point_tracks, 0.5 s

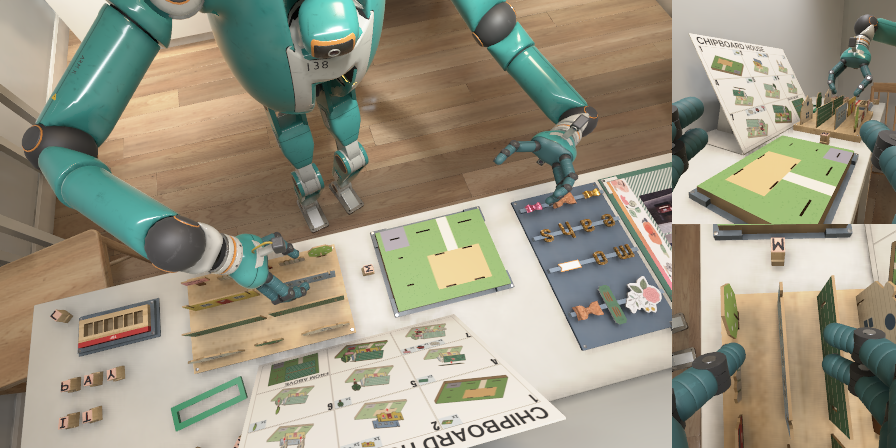R -77 87 610, 57 26 78, 20 87 -44, 52, tips 0 -35 146, 12 34 147, -12 34 147. L 376 -93 638, -71 58 -40, -70 -64 32, 105, tips 0 61 146, 12 -61 146, -12 -60 146. Base. Camera 1524, -3 -36 -93
0: (243.7, 258.3, 0.516)
1: (291.3, 252.1, 0.626)
2: (297.1, 288.0, 0.594)
3: (0.000, -0.035, 0.146)
4: (0.012, 0.034, 0.147)
5: (-0.012, 0.034, 0.147)
10: (553.8, 145.9, 0.686)
11: (499.2, 157.2, 0.658)
12: (555.5, 195.1, 0.618)
13: (0.000, 0.061, 0.146)
14: (0.012, -0.061, 0.146)
15: (-0.012, -0.060, 0.146)
base: (0.000, 0.000, 0.000)

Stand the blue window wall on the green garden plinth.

0: (249.3, 265.8, 0.548)
1: (295.2, 267.6, 0.649)
2: (297.7, 283.4, 0.634)
3: (0.000, -0.010, 0.141)
4: (0.012, 0.012, 0.144)
5: (-0.012, 0.012, 0.144)
10: (553.9, 145.9, 0.686)
11: (499.1, 157.3, 0.658)
12: (555.6, 195.2, 0.618)
15: (-0.012, -0.061, 0.146)
